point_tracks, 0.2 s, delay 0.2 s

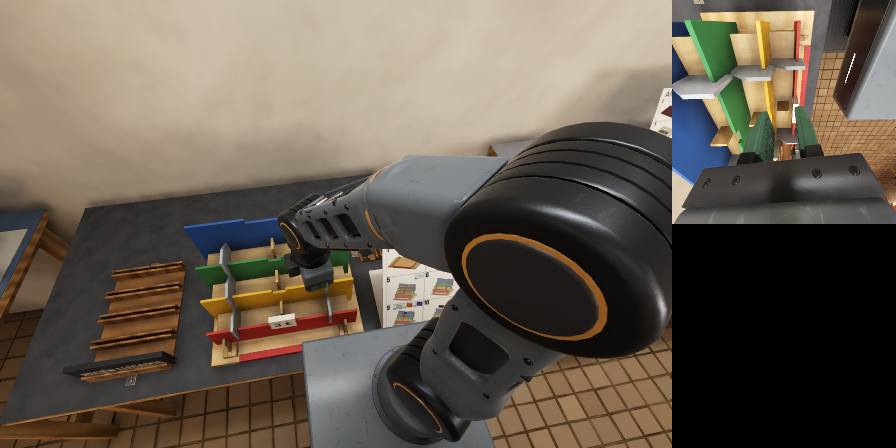R -45 108 614, -1 58 81, 33 77 -55, 28. Base. Camera 848, 0 -58 -81
0: (309.7, 245.4, 0.517)
1: (309.5, 266.3, 0.627)
2: (316.3, 286.6, 0.601)
base: (0.000, 0.000, 0.000)

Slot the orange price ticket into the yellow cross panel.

0: (356.5, 214.2, 0.538)
1: (346.4, 240.7, 0.647)
2: (359.8, 256.9, 0.624)
